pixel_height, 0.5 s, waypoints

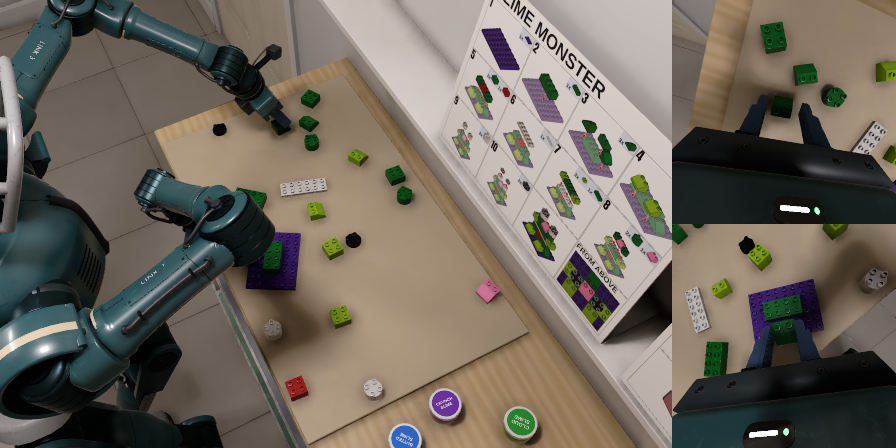R -215 1166 746, 62 78 -3, -5 0 -100, 30. L -166 1183 1087, 36 91 22, 53 0 -85, 44. Base. Camera 1242, -3 83 56, 100 4 0

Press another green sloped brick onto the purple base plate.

R243247056500501500488 L278113059500500500500 B500500500
